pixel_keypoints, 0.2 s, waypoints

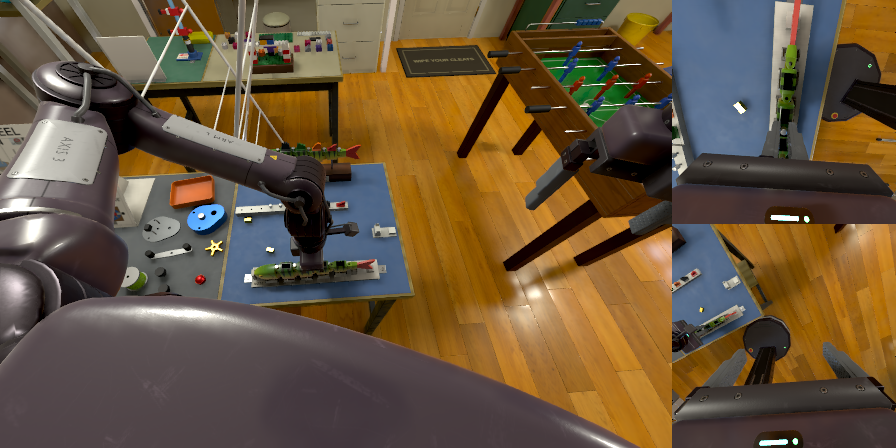R 309 -17 326, 0 52 86, 95 26 -16, 110. L -52 96 665, 1 51 86, 7 86 -51, 10. Base. Head 18 59. Camera 1500, 0 -51 -86

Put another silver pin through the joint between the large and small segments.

R859360499692459500809499500 L474522500478566497478545503 B500500500 E498500
